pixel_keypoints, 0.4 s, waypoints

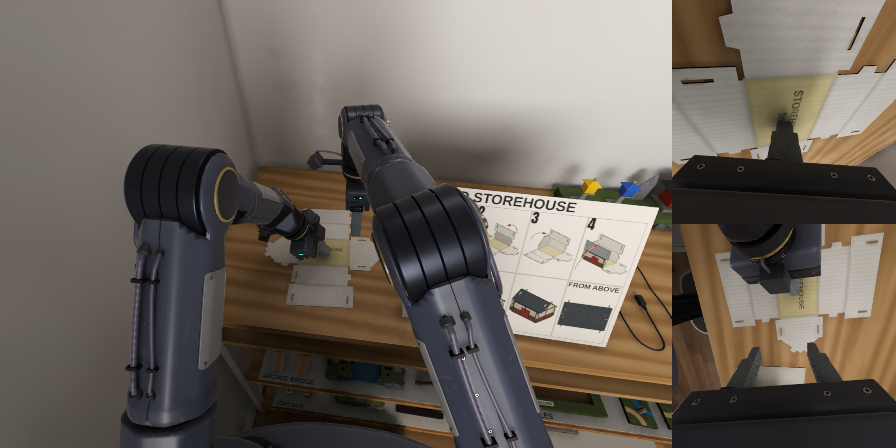R 45 -10 699, 0 73 69, 6 -69 72, 60. L -28 68 817, 47 45 76, 5 -87 49, 0. Base. Camera 653, 0 -69 -72

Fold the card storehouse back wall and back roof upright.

R509438570507516565508483560 L456533455484557460483568459 B500500500
